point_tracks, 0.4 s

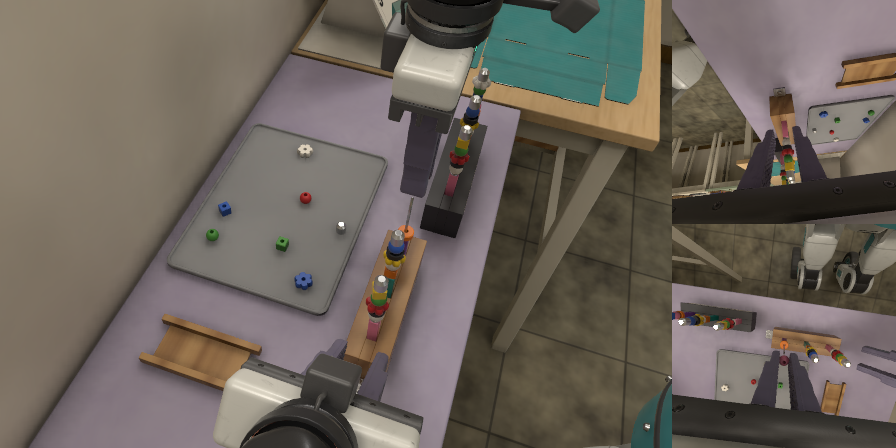R 80 -48 567, -2 61 79, -34 74 -58, 15. L 19 125 527, 22 -9 97, -94 -28 19, 28. Base. Camera 605, 3 -61 -79
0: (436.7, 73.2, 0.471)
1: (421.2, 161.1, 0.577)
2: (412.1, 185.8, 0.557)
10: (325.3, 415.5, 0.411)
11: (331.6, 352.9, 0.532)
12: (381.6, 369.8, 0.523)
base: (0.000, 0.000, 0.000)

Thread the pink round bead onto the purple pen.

0: (430.9, 104.5, 0.497)
1: (414.9, 188.1, 0.599)
2: (409.8, 202.2, 0.587)
10: (325.0, 415.4, 0.411)
11: (331.4, 352.8, 0.532)
12: (381.4, 369.7, 0.523)
